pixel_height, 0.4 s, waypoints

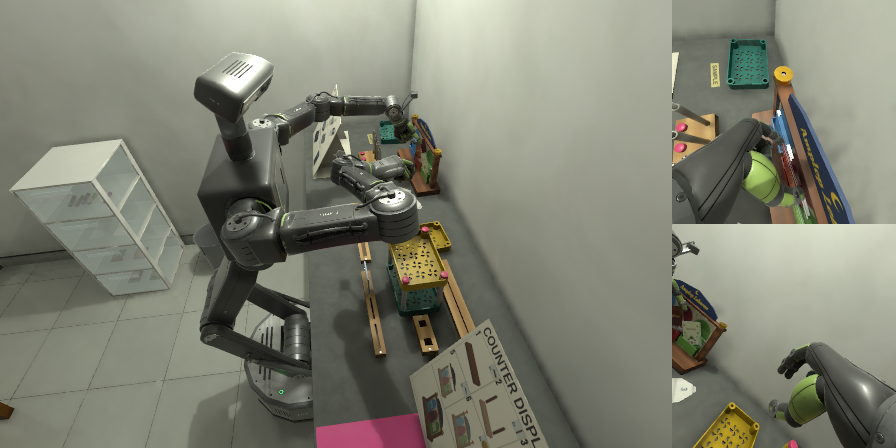R 150 641 843, 51 84 19, 78 -55 30, 39, tips 15 20 124, 23 74 125, 7 74 125, -10 40 66, -21 39 59. L 288 783 1299, 60 73 -33, 11 -48 -87, 47, tips 16 -4 125, 15 -89 126, 6 -45 65, -10 -42 58, -22 -41 52. Base. Camera 925, -6 69 72, 100 8 0

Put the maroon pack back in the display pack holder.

R400179285500500500501t500500500m500500500r500500499l500500499 L414139150501500491485t499495500i500506500m500500500r500500500l501502501 B500500500
